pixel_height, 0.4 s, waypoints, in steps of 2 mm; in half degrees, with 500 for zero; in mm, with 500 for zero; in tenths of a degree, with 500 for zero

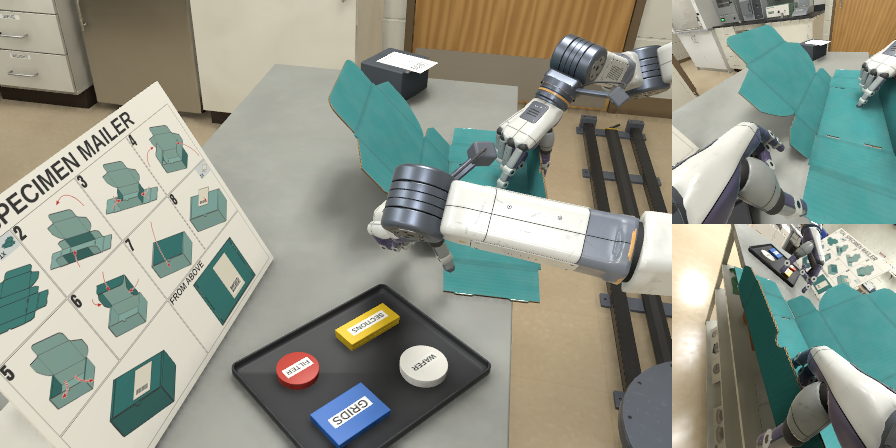R 328 583 979, -4 100 -2, -82 -4 -58, 66, tips 16 -8 123, 15 102 125, 6 44 75, -10 40 66, -21 39 60. L 130 540 726, 41 88 24, 50 0 -87, 49, tips 15 -3 126, 15 -90 127, 6 -43 73, -10 -40 65, -21 -39 59. Base. Camera 1374, 0 57 82, 100 0 0

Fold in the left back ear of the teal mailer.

R519183391502500496485t499500500i501489503m500500500r500500500l500499500 L426249404499500500499t500500498i500500498m500500501r500500501l501500501 B500500500
